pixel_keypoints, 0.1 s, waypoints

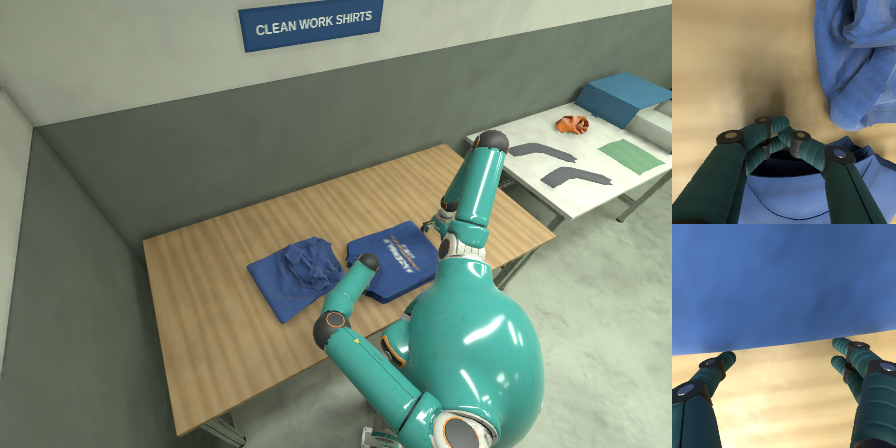R 415 72 1356, -5 65 76, -39 -72 58, 107, tips 0 -63 146, 12 61 147, -12 61 147. L 70 240 1209, -14 48 87, -43 -82 38, 0, tips 0 2 142, 12 -2 145, -12 -3 144. Base. Camera 1099, 4 -64 -76

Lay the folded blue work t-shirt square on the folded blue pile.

R604495503604537505589507499t500505500i500493500m500493500 L521579495513587499517602492t500523503i500479502m500478502 B500500500
